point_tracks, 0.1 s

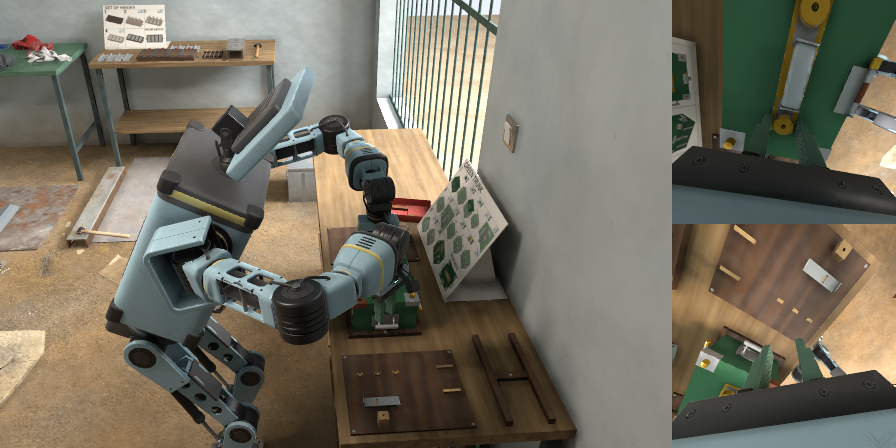R 117 214 1403, -1 85 53, -64 40 -65, 32. L 118 86 1693, 0 85 52, -100 4 -6, 32. Base. Camera 1089, 0 -85 -52
0: (386.6, 271.7, 1.340)
1: (390.1, 306.6, 1.420)
2: (377.2, 317.4, 1.386)
10: (377.3, 217.2, 1.630)
11: (366.9, 253.1, 1.691)
12: (384.8, 252.3, 1.695)
base: (0.000, 0.000, 0.000)

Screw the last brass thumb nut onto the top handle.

0: (386.6, 271.8, 1.340)
1: (390.1, 306.7, 1.420)
2: (377.2, 317.5, 1.386)
10: (377.4, 217.1, 1.629)
11: (368.5, 255.3, 1.680)
12: (383.3, 249.9, 1.703)
